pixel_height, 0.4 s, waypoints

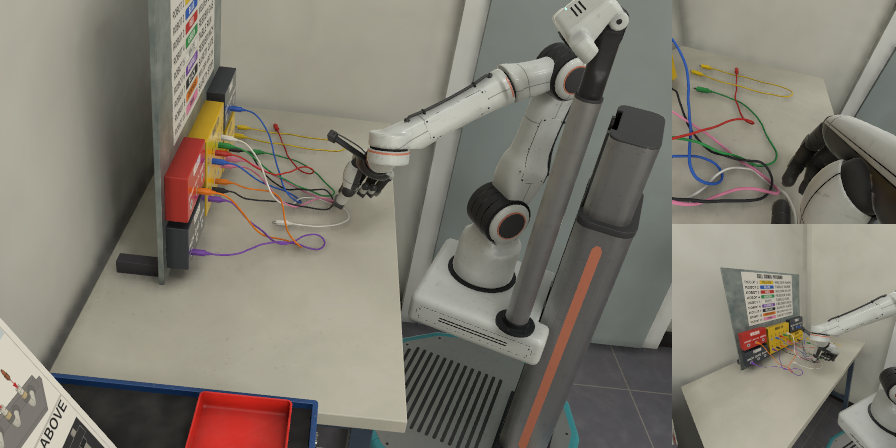R 102 877 1453, -36 93 9, 25 0 97, 7, tips 24 46 155, 25 88 157, 9 62 105, -14 57 94, -31 55 84. Base. Camera 918, 6 55 84, 99 -11 0

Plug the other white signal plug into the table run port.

R314203044499451510499t500500500i500500499m500500500r500500500l500500500 B500500500
